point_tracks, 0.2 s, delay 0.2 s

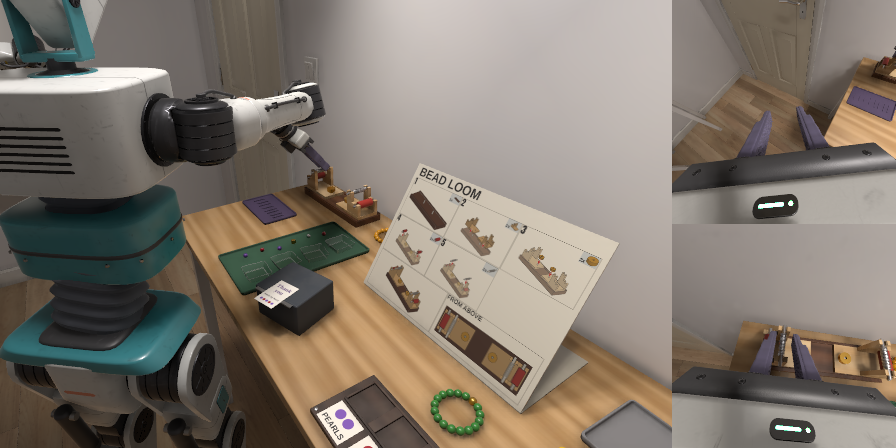R -46 -195 1372, 57 48 67, 54 39 -75, 29. L -635 -315 1197, 26 31 92, 94 14 -31, 46. Camera 586, -2 -88 -47
0: (298.0, 140.9, 1.292)
1: (317.2, 161.4, 1.390)
2: (324.9, 165.6, 1.353)
10: (78.2, 87.2, 1.087)
11: (121.8, 113.3, 1.186)
12: (103.8, 111.9, 1.207)

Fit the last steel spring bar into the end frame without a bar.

0: (296.0, 127.7, 1.243)
1: (312.3, 148.4, 1.351)
2: (324.0, 152.6, 1.313)
10: (78.3, 87.2, 1.087)
11: (121.8, 113.2, 1.186)
12: (103.7, 111.9, 1.207)
